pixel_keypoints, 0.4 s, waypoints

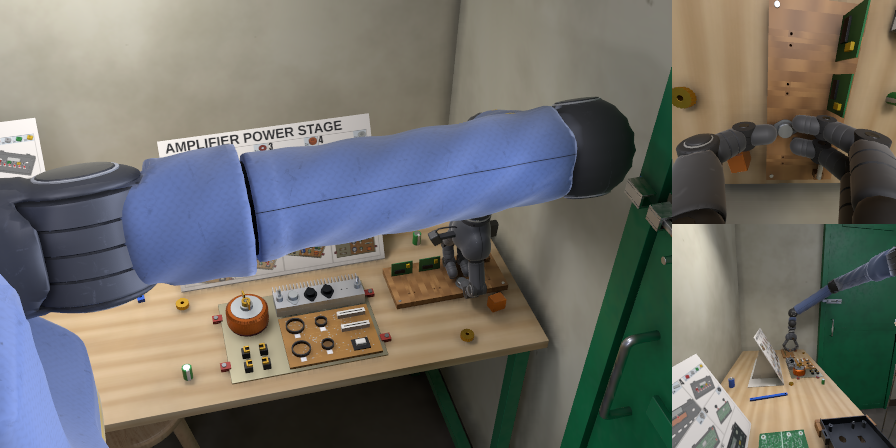R 250 113 1641, -2 72 69, -23 -68 70, 16, tips 0 -20 158, 15 19 160, -15 18 160. Base. Camera 1180, -1 -76 -65

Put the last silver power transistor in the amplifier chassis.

R632523502626595503621578500t500500500i500500500m500500500 B500500500
